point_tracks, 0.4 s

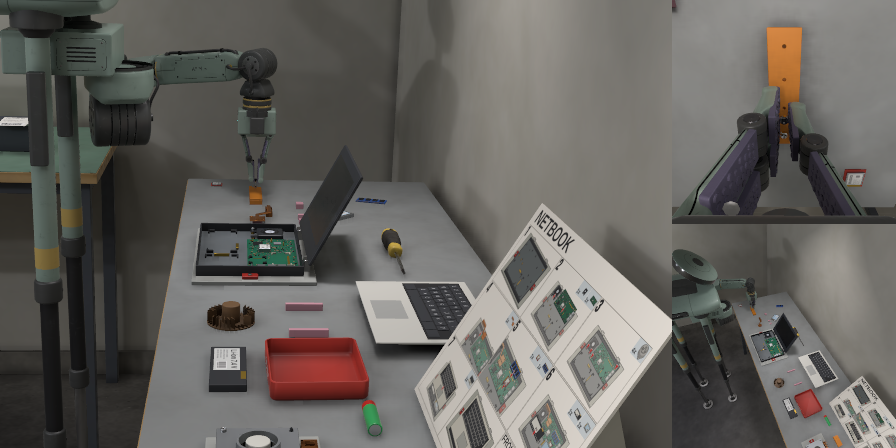R -180 -113 2311, -4 96 27, -100 -1 -10, 6. Base. Camera 592, 4 -96 -28
0: (255.8, 120.2, 2.278)
1: (260.7, 173.0, 2.312)
2: (249.1, 172.8, 2.310)
base: (0.000, 0.000, 0.000)

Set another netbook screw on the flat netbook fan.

0: (255.8, 113.7, 2.200)
1: (260.4, 168.4, 2.233)
2: (249.3, 168.2, 2.231)
